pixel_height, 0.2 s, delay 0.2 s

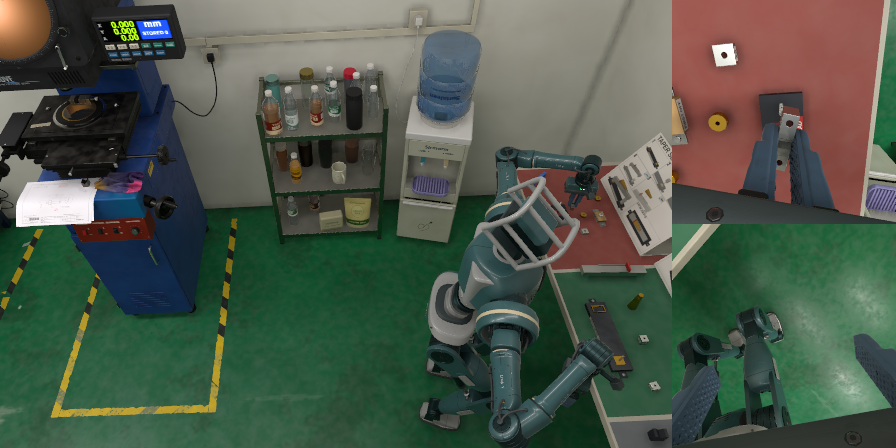R 628 1442 576, 0 100 1, -45 1 -90, 110. L 895 1535 1353, 0 100 0, -97 0 25, 11. Base. Camera 1654, -3 77 64, 100 3 0

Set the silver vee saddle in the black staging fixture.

R569383212 L565204069500472500489 B500500500
